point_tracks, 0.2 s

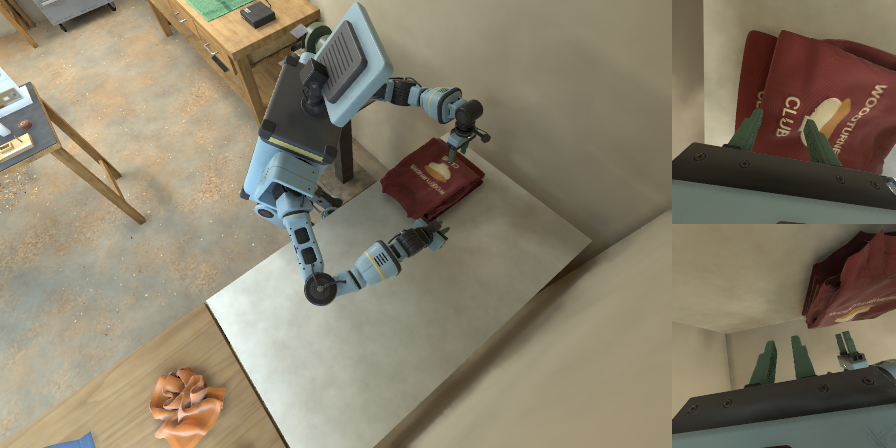R 375 11 1168, 70 -23 68, -63 -65 42, 22. L 487 -278 1334, 11 53 84, -79 56 -25, 58. Base. Camera 1215, -7 -48 -88
0: (424.1, 234.8, 1.086)
1: (446.3, 230.0, 1.159)
2: (437.2, 222.2, 1.177)
10: (462.6, 131.1, 1.233)
11: (449.5, 158.9, 1.324)
12: (463.1, 148.9, 1.343)
base: (0.000, 0.000, 0.000)

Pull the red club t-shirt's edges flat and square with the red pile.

0: (424.1, 234.8, 1.087)
1: (446.2, 230.1, 1.160)
2: (437.2, 222.2, 1.177)
10: (463.8, 130.5, 1.238)
11: (452.3, 158.5, 1.327)
12: (464.0, 150.2, 1.344)
